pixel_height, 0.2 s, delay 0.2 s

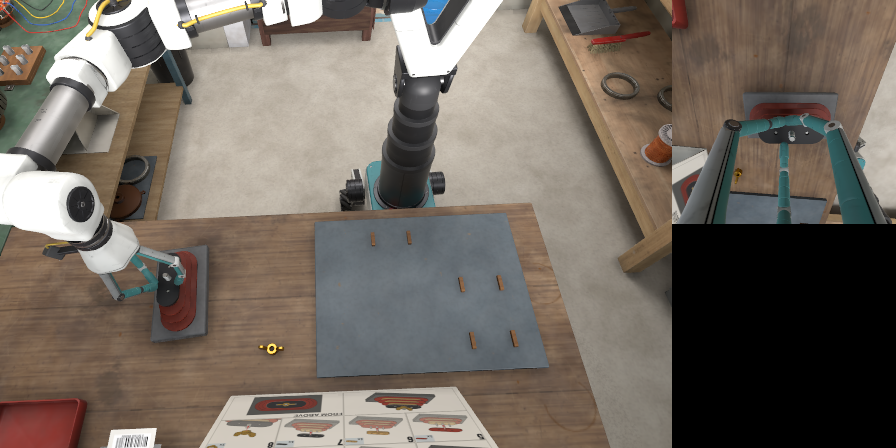R -369 727 282, 2 100 0, 37 0 93, 21, tips 0 -3 199, 4 3 200, -37 22 199. Base. Camera 822, -3 87 49, 100 3 0

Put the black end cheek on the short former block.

R154284092500500500495t500496499i505502499m489506500 B500500500
